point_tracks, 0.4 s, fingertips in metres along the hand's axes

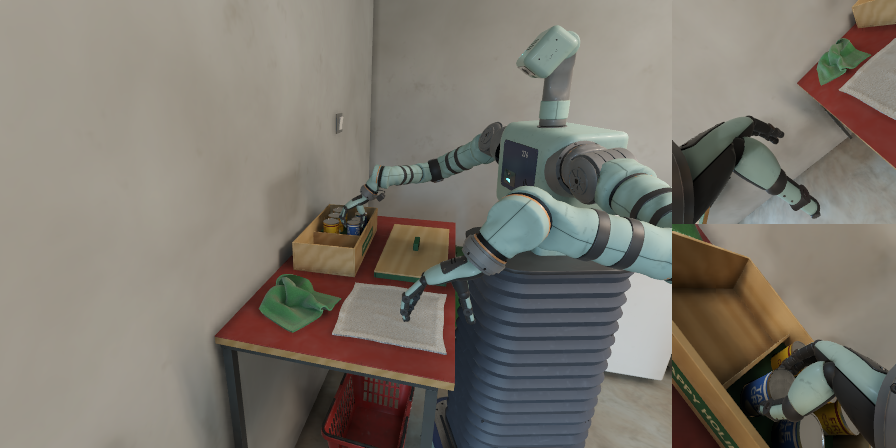R 60 2 1388, 0 94 34, -99 -4 10, 39, tips 14 10 105, 18 61 105, 4 63 105. L 165 147 621, 0 94 34, 98 6 -18, 81, tips 13 10 103, 18 -89 104, 3 -90 105. Base. Camera 564, 0 -94 -34
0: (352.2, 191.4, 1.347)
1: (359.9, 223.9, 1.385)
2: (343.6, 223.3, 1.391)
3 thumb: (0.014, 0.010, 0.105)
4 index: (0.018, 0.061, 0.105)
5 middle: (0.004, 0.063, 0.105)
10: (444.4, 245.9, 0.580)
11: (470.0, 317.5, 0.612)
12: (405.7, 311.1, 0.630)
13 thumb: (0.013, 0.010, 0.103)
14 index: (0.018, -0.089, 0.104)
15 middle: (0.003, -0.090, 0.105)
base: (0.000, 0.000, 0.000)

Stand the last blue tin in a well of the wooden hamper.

0: (352.3, 194.1, 1.350)
1: (357.9, 226.4, 1.389)
2: (345.6, 225.9, 1.393)
3 thumb: (0.015, 0.039, 0.098)
4 index: (0.017, 0.044, 0.100)
5 middle: (0.004, 0.052, 0.102)
10: (444.6, 245.8, 0.580)
11: (470.1, 317.5, 0.612)
12: (405.9, 311.0, 0.630)
